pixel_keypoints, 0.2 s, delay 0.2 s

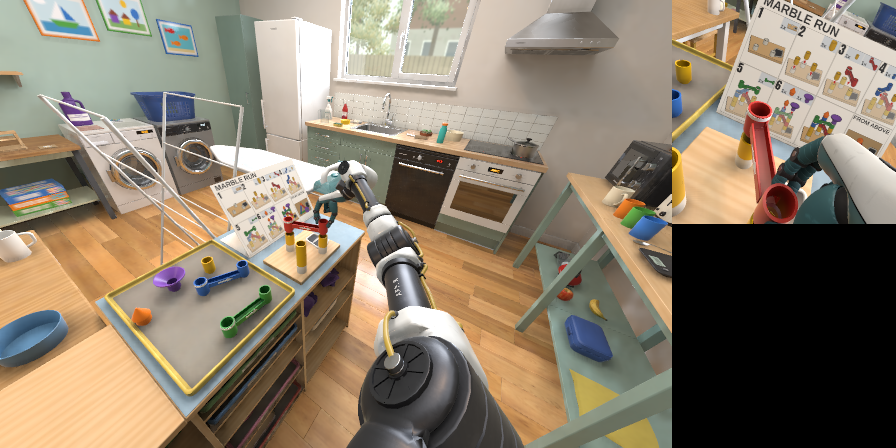R -46 -7 830, -22 91 34, -81 -37 45, 28, tips 15 24 124, 24 67 125, 6 67 125, -10 43 56, -22 42 51. Base. Head -57 31. Camera 1419, 6 -83 -56

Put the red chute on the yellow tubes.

R493453510490501512484496504t501517495i498491498m500493498r500500500l500500500 B500500500
